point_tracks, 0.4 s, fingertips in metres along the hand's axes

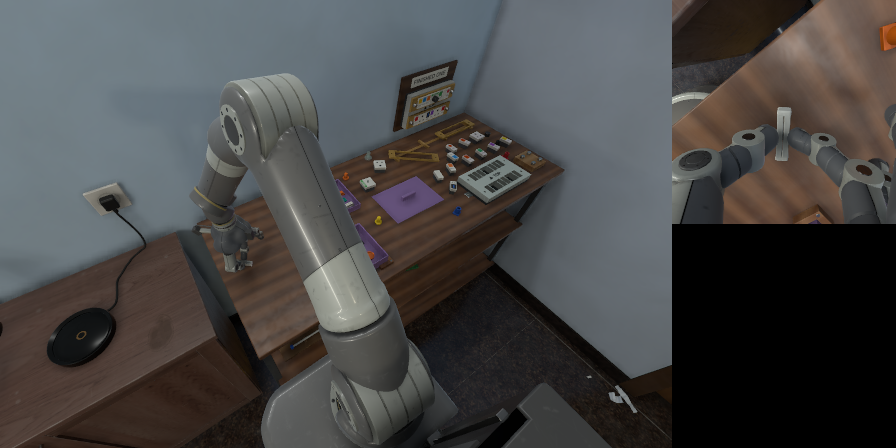R -289 109 933, 0 63 77, 12 -77 63, 8, tips 0 -17 176, 30 100 174, 0 13 178, -30 98 175. Base. Camera 842, 0 -65 -76
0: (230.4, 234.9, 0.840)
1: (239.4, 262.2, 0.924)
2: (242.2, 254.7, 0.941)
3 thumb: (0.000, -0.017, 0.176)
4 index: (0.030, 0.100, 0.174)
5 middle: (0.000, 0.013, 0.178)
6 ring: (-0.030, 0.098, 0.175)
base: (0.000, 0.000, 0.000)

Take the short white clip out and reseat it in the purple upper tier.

0: (250.6, 209.5, 0.864)
1: (258.5, 237.3, 0.951)
2: (259.2, 232.2, 0.963)
3 thumb: (0.000, -0.008, 0.172)
4 index: (0.030, 0.096, 0.175)
5 middle: (0.000, 0.000, 0.172)
6 ring: (-0.030, 0.095, 0.176)
